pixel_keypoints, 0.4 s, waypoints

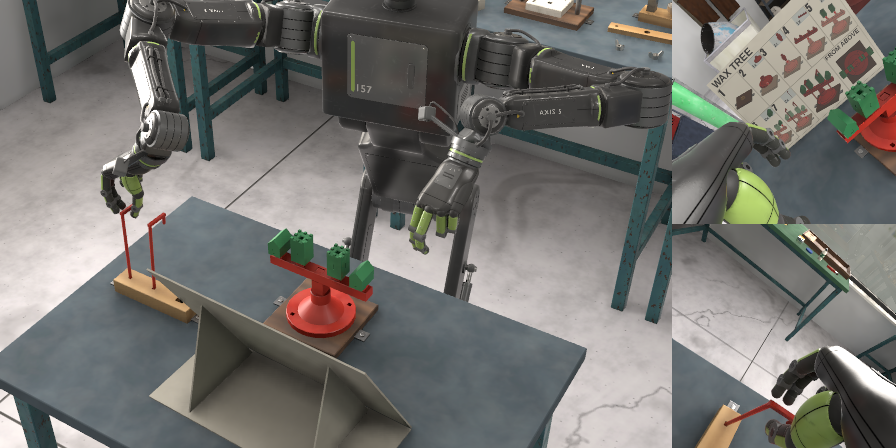R -393 -30 1904, -2 81 59, -85 -32 41, 22, tips 15 28 124, 24 64 125, 6 65 125, -10 40 66, -22 39 60. L 170 17 1754, 2 79 61, 64 -48 60, 63, tips 15 -8 125, 24 -86 125, 6 -85 126, -10 -40 66, -21 -39 60. Base. Camera 1327, -1 -79 -61

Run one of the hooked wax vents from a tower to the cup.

R284394500296479502285471499t500508500i500492500m500492500r500501500l500500500 L600429500611495501582532499t500500500i500499500m500500500l500500500 B500500500
